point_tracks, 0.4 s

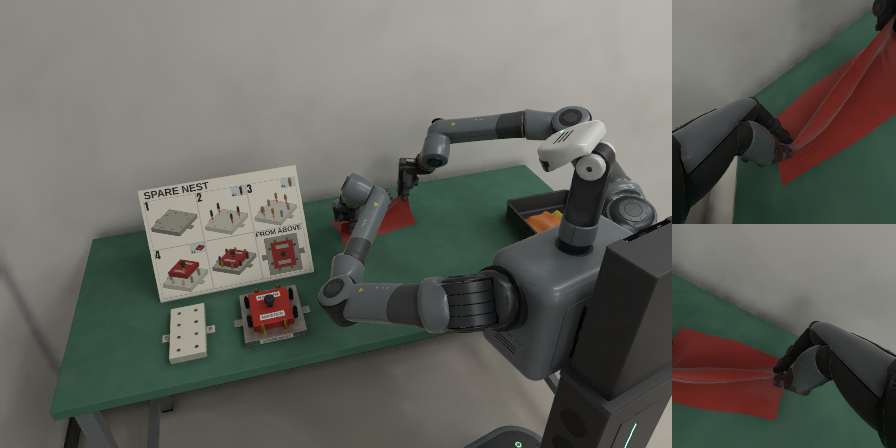R 205 -94 1629, -17 84 51, -20 -54 82, 0, tips 15 33 124, 23 46 123, 6 44 66, -13 42 59. L 43 11 1593, 7 83 56, 37 50 -78, 0, tips 14 -40 124, 24 -52 125, 6 -45 63, -13 -42 57. Base. Camera 1778, -6 -82 -58
0: (410.8, 157.7, 1.568)
1: (402.2, 194.4, 1.621)
2: (400.2, 191.2, 1.638)
3: (0.015, 0.033, 0.124)
4: (0.023, 0.046, 0.123)
5: (0.006, 0.044, 0.066)
6: (-0.013, 0.042, 0.059)
10: (347.3, 192.4, 1.527)
11: (350.7, 228.2, 1.586)
12: (348.1, 224.9, 1.601)
13: (0.014, -0.040, 0.124)
14: (0.024, -0.052, 0.125)
15: (0.006, -0.045, 0.063)
16: (-0.013, -0.042, 0.057)
base: (0.000, 0.000, 0.000)

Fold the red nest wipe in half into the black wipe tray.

0: (410.9, 154.3, 1.560)
1: (403.9, 191.4, 1.615)
2: (401.8, 188.2, 1.631)
3: (0.017, 0.044, 0.121)
4: (0.022, 0.041, 0.121)
10: (346.3, 183.1, 1.511)
11: (350.6, 219.4, 1.571)
12: (348.1, 216.1, 1.587)
13: (0.018, -0.055, 0.118)
14: (0.022, -0.037, 0.119)
15: (0.006, -0.045, 0.064)
16: (-0.013, -0.042, 0.056)
